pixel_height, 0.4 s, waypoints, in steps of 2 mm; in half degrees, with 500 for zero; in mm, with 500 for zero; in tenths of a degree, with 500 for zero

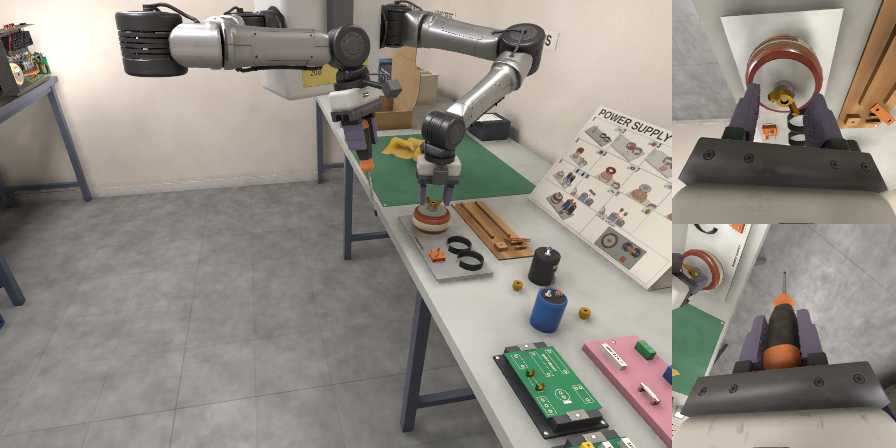R 53 293 798, 20 97 -14, -62 1 -79, 29. L 241 486 922, 0 100 0, 100 0 -6, 49. Base. Camera 1429, 0 52 85, 100 0 0

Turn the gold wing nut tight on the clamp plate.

R362140568500500500471 L433197472500391500500 B500500500
